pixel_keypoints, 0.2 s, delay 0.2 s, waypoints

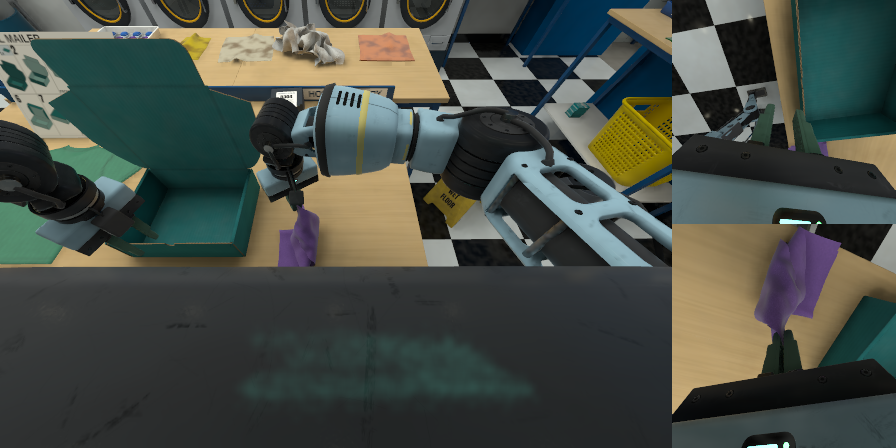R -97 -48 539, -1 50 87, -85 46 -28, 3. L -372 34 431, -1 50 87, 36 -81 47, 27. Base. Head 0 60. Camera 561, 0 -50 -87

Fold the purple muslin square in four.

R461399472474454476463459477 L248472502317510502299541502 B500500500 E500497
